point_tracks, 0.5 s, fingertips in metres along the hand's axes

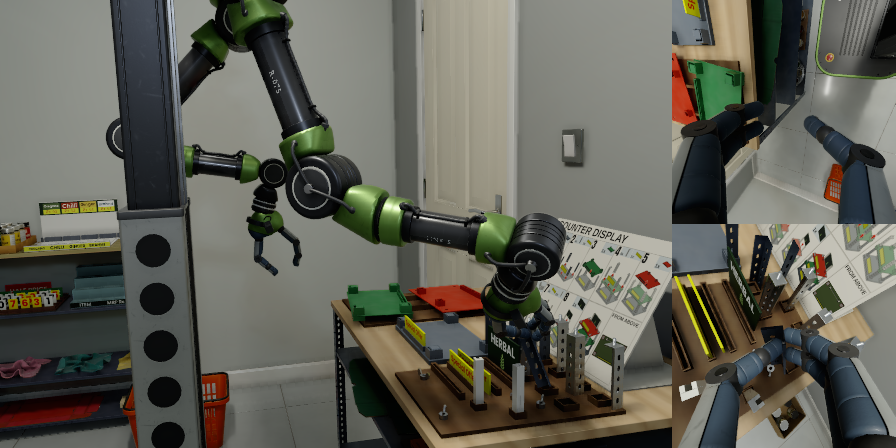R 334 184 997, 49 55 68, 87 -41 -29, 0, tips 0 -8 144, 12 7 146, -12 7 146. L -132 103 1475, 40 90 16, -91 41 -7, 42, tips 0 30 146, 12 -29 147, -12 -29 147. Base. Camera 474, -3 -99 -14
0: (508.9, 297.7, 0.916)
1: (523.0, 331.9, 1.000)
2: (534.1, 327.7, 0.995)
3 thumb: (0.000, -0.008, 0.144)
4 index: (0.012, 0.007, 0.146)
5 middle: (-0.012, 0.007, 0.146)
10: (263.6, 221.1, 1.455)
11: (272.3, 268.6, 1.473)
12: (294.4, 258.5, 1.477)
13 thumb: (0.000, 0.030, 0.146)
14 index: (0.012, -0.029, 0.147)
15 middle: (-0.012, -0.029, 0.147)
base: (0.000, 0.000, 0.000)

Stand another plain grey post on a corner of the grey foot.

0: (512.6, 282.9, 0.945)
1: (494.6, 332.3, 1.019)
2: (499.3, 325.0, 1.032)
3 thumb: (0.000, 0.002, 0.139)
4 index: (0.012, -0.001, 0.142)
5 middle: (-0.012, -0.002, 0.142)
10: (263.5, 221.1, 1.455)
11: (272.1, 268.7, 1.473)
12: (294.3, 258.5, 1.477)
